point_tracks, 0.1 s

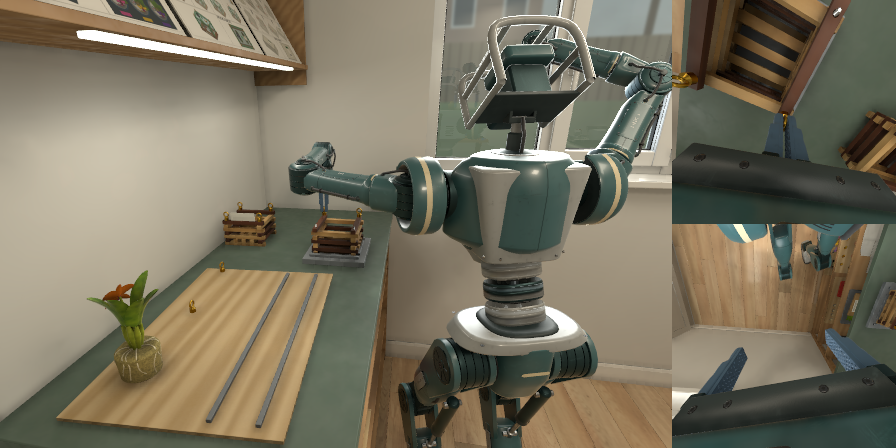R 550 -302 1092, 2 94 34, -99 6 -10, 110. L -44 -59 1361, 1 94 34, -100 1 0, 5. Base. Camera 550, -2 -94 -34
0: (528.0, 76.8, 1.052)
1: (542.1, 120.0, 1.099)
2: (500.7, 121.2, 1.085)
10: (322.3, 174.9, 1.321)
11: (319.7, 207.1, 1.361)
12: (326.5, 207.0, 1.361)
base: (0.000, 0.000, 0.000)

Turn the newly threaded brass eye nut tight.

0: (528.1, 76.8, 1.051)
1: (542.2, 120.0, 1.098)
2: (500.7, 121.1, 1.085)
10: (322.4, 174.7, 1.320)
11: (319.6, 207.0, 1.360)
12: (326.7, 206.7, 1.362)
